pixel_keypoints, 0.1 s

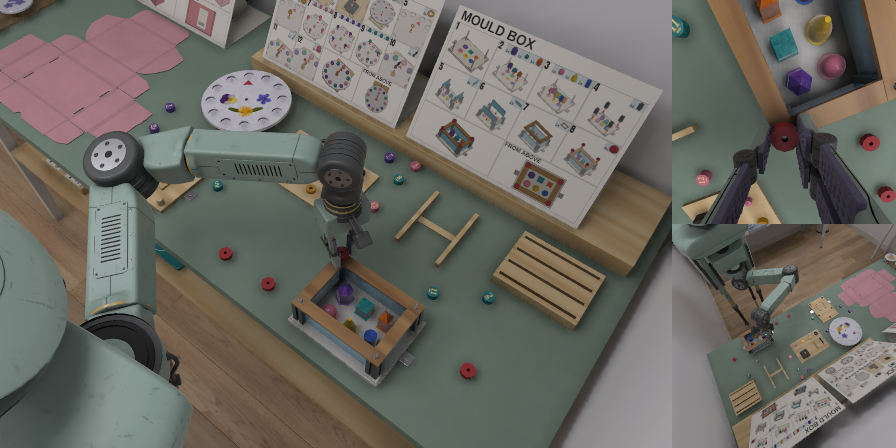R 11 49 1054, 1 58 81, -89 38 -26, 25. Base. Camera 987, 0 -58 -81

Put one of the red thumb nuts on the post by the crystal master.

R504481503510538497498538508 B500500500
